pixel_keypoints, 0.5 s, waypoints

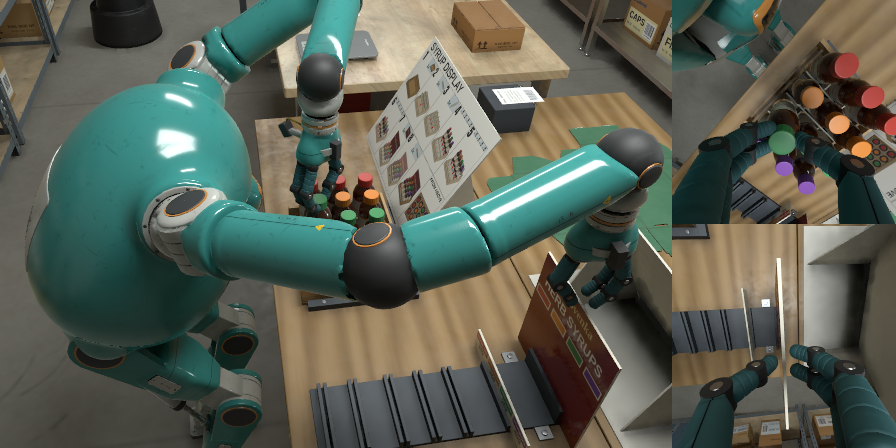R 342 99 824, 7 73 68, 98 -16 7, 12, tips 0 -15 146, 12 14 147, -12 14 147. L -31 -47 1060, -3 76 65, 63 -49 60, 19, tips 0 18 145, 12 -16 146, -12 -19 146. Base. Camera 856, 1 -74 -67

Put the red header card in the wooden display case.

R762531511736622510748619509t500506500i500494500m500490500 L483405527487480521478490530t500489496i500506498m500512495 B500500500
